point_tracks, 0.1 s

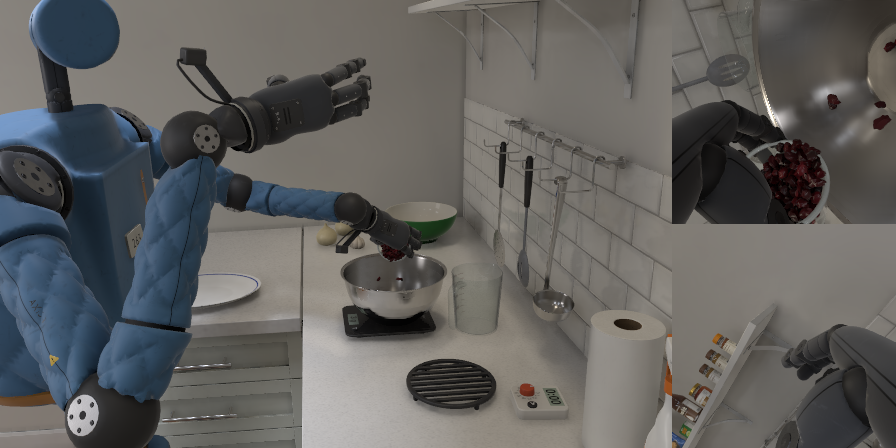R -26 -196 829, 17 -45 88, 98 -5 -21, 96, tips 17 -13 122, 29 106 124, 6 107 125, -18 107 121. L 141 52 1543, 7 21 98, -95 -28 13, 73, tips 17 -6 124, 28 -97 125, 6 -95 125, -17 -92 121. Camera 702, -5 -95 -29
0: (295.7, 101.7, 0.724)
1: (274.2, 81.0, 0.841)
2: (358.3, 72.7, 0.817)
3: (0.017, -0.013, 0.122)
4: (0.029, 0.106, 0.124)
5: (0.006, 0.107, 0.125)
6: (-0.018, 0.107, 0.121)
10: (392.3, 234.5, 1.426)
11: (373.6, 238.4, 1.549)
12: (409.6, 249.1, 1.536)
13: (0.017, -0.006, 0.124)
14: (0.028, -0.097, 0.125)
15: (0.006, -0.095, 0.125)
16: (-0.017, -0.092, 0.121)

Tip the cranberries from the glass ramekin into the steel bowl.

10: (390.7, 240.1, 1.417)
11: (376.6, 238.0, 1.541)
12: (406.4, 247.9, 1.531)
13: (0.019, -0.035, 0.121)
14: (0.028, -0.081, 0.126)
15: (0.005, -0.084, 0.124)
16: (-0.017, -0.093, 0.121)
